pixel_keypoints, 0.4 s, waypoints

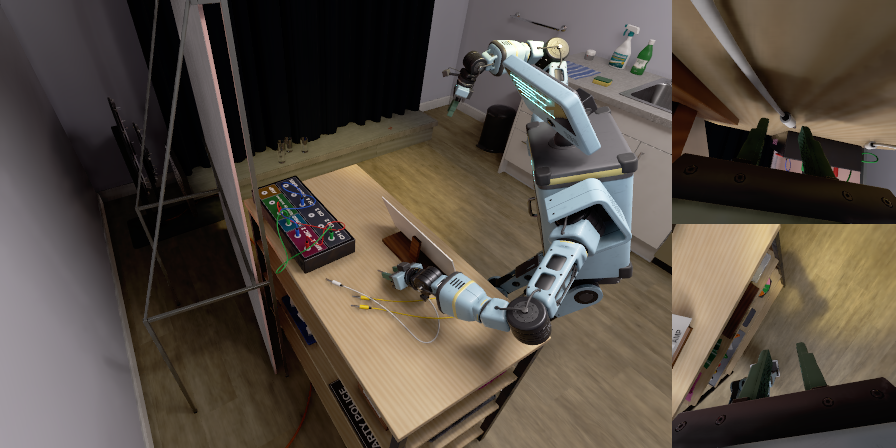R 477 -470 1629, -24 68 69, 26 -64 72, 33. L 196 174 1406, -46 -2 89, -83 38 -42, 40. Base. Camera 1086, 0 -75 -66

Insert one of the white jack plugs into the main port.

R626291500 L573582508 B500500500
